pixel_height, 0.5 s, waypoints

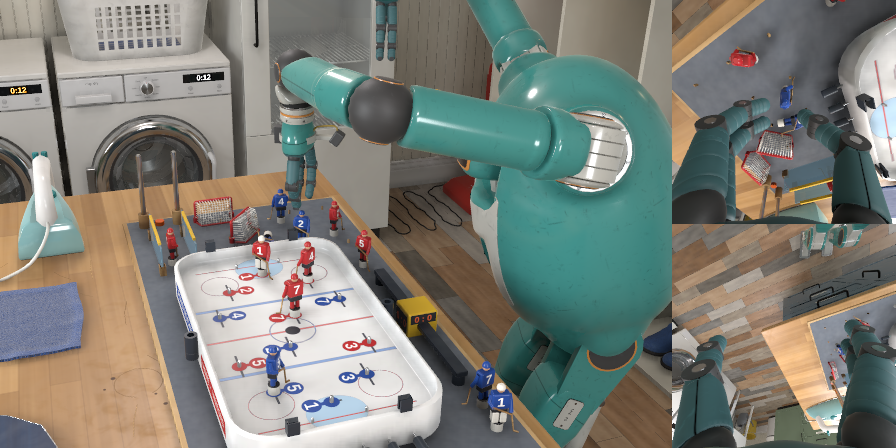R 102 405 1718, -1 100 0, 2 0 -100, 126, tips 0 -75 146, 12 74 147, -12 74 147. L -59 608 1399, 2 100 4, -22 4 -98, 30, tips 0 24 146, 12 -23 146, -12 -23 147. Base. Camera 718, 0 43 90, 100 -1 0

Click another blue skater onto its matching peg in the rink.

R382043313 L301204092500499500496t500498500i500503500m500503500
